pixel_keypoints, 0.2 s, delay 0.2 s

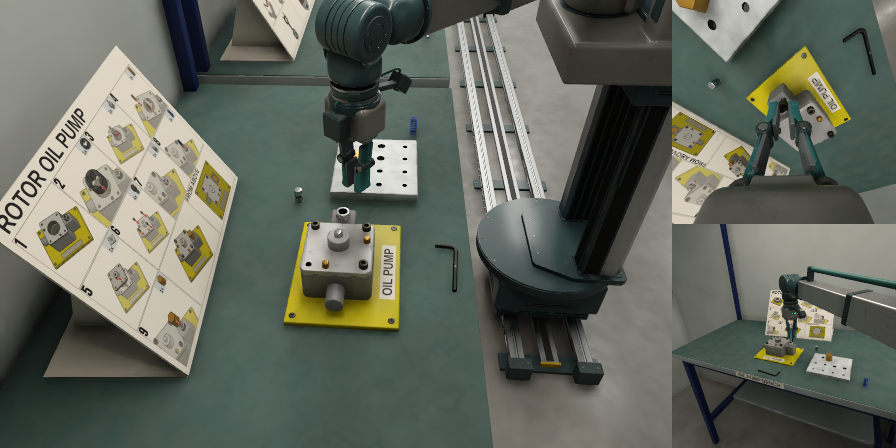R 30 -68 812, 4 74 67, 73 44 -53, 11. Base. Camera 1477, -3 -74 -67

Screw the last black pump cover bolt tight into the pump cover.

R471372381471480390483490396 B500500500
